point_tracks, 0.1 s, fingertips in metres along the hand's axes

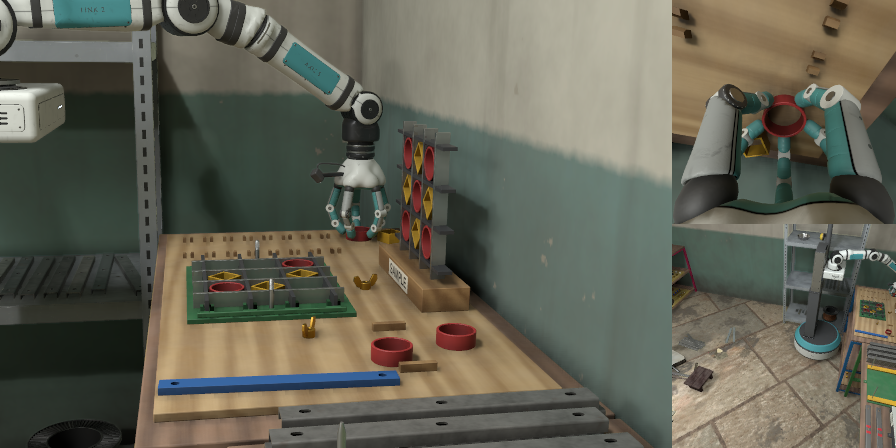R 49 9 1756, -1 98 21, 48 -18 86, 52, tips 0 -33 147, 33 -10 147, 20 28 147, -20 28 147, -32 -10 147. Base. Camera 414, 1 -98 -21
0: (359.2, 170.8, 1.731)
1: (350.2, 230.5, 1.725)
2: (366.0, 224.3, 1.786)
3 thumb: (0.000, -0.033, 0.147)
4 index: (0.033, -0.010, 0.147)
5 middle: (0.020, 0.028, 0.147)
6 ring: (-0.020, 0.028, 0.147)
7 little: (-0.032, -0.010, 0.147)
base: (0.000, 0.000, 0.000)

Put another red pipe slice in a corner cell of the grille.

0: (359.3, 170.5, 1.731)
1: (352.3, 229.4, 1.732)
2: (364.2, 224.7, 1.779)
3 thumb: (0.000, -0.022, 0.143)
4 index: (0.017, -0.005, 0.140)
5 middle: (0.011, 0.014, 0.141)
6 ring: (-0.011, 0.014, 0.141)
7 little: (-0.017, -0.005, 0.140)
